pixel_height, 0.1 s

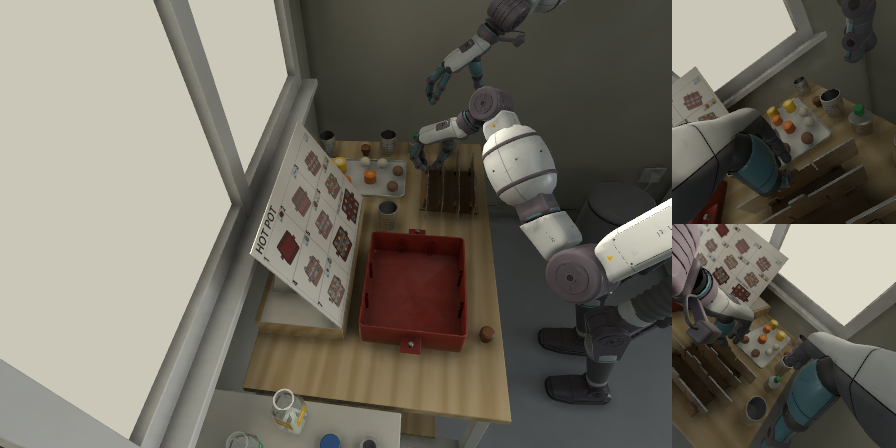R 300 715 1130, 0 100 0, -100 0 -10, 119, tips 21 -14 152, 30 130 154, 6 130 155. L 204 822 954, -7 100 1, 98 7 -19, 12, tips 21 -42 153, 30 -74 155, 6 -74 154. Base. Camera 928, -6 74 67, 100 9 0

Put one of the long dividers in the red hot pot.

R455094214t500500500i500500500m500500500 L429169083500500500490t500494500i500506500m500505500 B500500500
